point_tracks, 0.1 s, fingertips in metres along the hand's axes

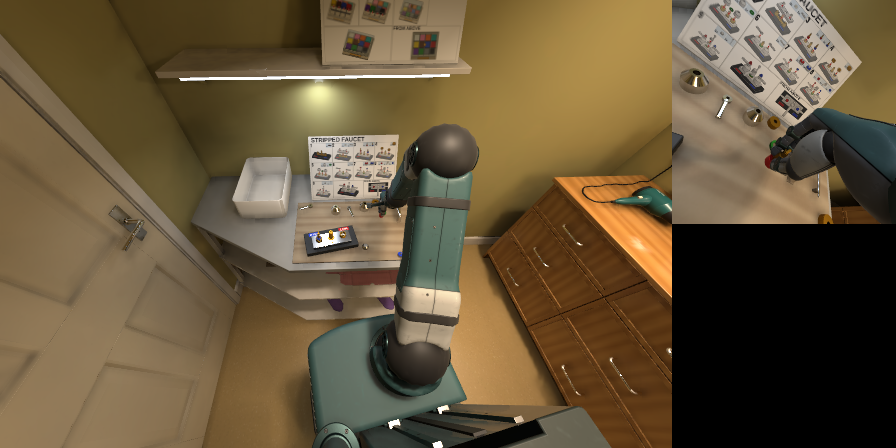R 197 -51 954, 1 62 78, 12 -78 62, 2, tips 15 38 124, 24 55 126, 7 55 125. Base. Head -12 52. Camera 821, 0 -62 -78
0: (386.3, 190.3, 0.860)
1: (381.4, 212.9, 0.948)
2: (381.3, 209.1, 0.961)
3 thumb: (0.015, 0.038, 0.124)
4 index: (0.024, 0.055, 0.126)
5 middle: (0.007, 0.055, 0.125)
base: (0.000, 0.000, 0.000)
head: (-0.211, 0.900)

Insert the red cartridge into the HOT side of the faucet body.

0: (372.9, 193.0, 0.845)
1: (369.4, 215.6, 0.933)
2: (369.0, 212.0, 0.946)
3 thumb: (0.016, 0.044, 0.123)
4 index: (0.023, 0.051, 0.124)
5 middle: (0.007, 0.053, 0.124)
